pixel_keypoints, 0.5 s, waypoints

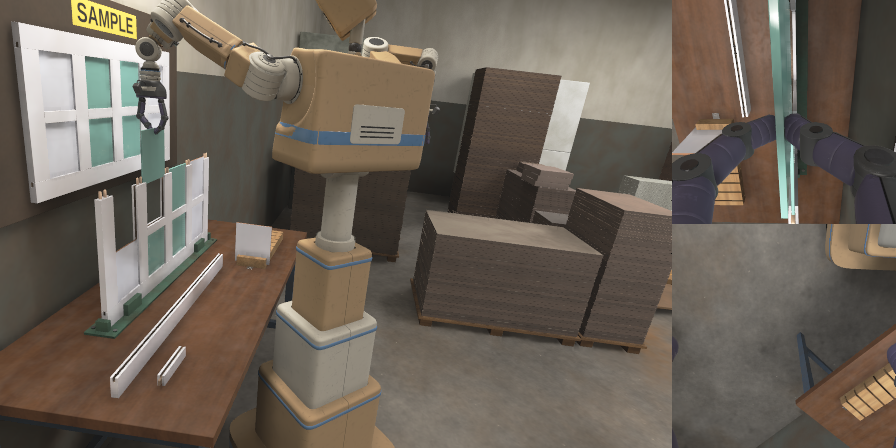R 317 -333 1693, -11 95 30, -78 10 -61, 126, tips 0 -74 146, 0 74 147. L -579 -299 1344, -7 96 29, -100 -9 5, 0, tips 0 6 145, 0 -8 146. Base. Camera 1453, 11 -95 -30

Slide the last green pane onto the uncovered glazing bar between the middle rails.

R583328500i500500500 L316340519315397518321397518t500472481i500544464 B500500500
